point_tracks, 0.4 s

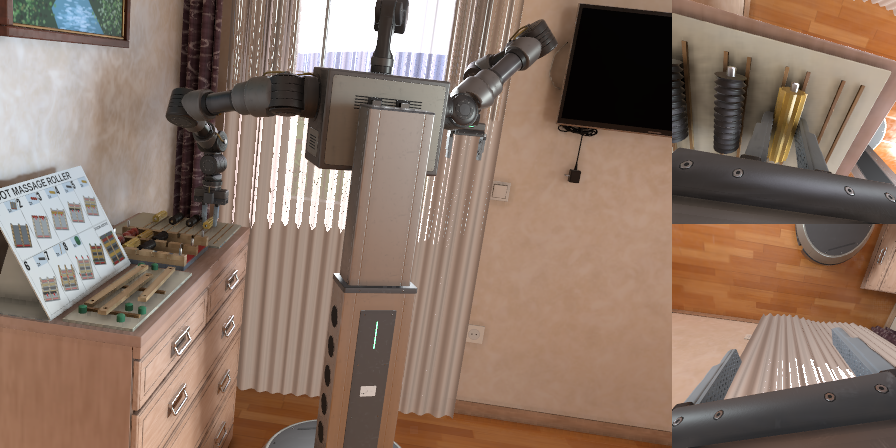R 454 -243 2254, -11 96 24, -96 -4 -28, 110. L -445 -6 2235, -11 96 24, 99 13 -6, 27. Base. Camera 601, 11 -96 -24
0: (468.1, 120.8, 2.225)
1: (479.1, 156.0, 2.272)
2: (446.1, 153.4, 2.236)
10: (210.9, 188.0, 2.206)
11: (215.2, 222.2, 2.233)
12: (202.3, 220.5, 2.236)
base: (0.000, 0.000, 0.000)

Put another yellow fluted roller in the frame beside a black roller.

10: (210.6, 176.4, 2.186)
11: (211.3, 210.5, 2.215)
12: (205.6, 209.8, 2.216)
